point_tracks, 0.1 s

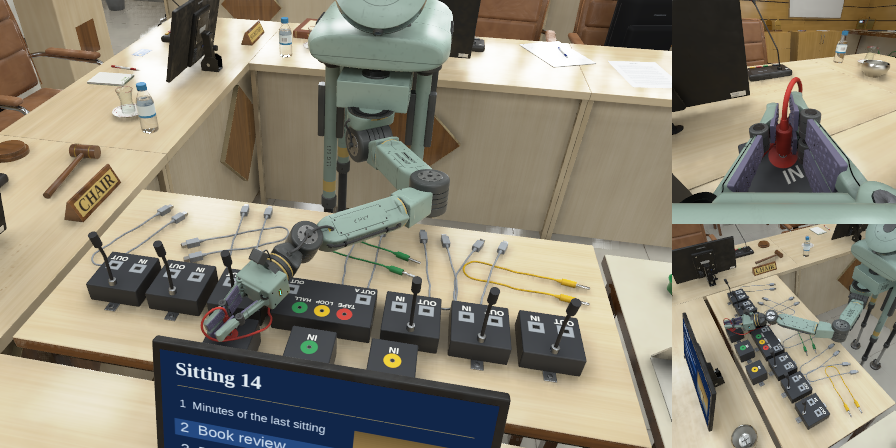R -207 185 972, -58 60 -55, -81 -36 46, 12. Base. Camera 827, 1 -80 -60
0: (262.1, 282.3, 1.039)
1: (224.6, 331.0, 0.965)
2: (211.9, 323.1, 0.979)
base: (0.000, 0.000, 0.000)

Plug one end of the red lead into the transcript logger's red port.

0: (262.5, 289.0, 1.046)
1: (223.5, 337.4, 0.977)
2: (215.5, 332.4, 0.987)
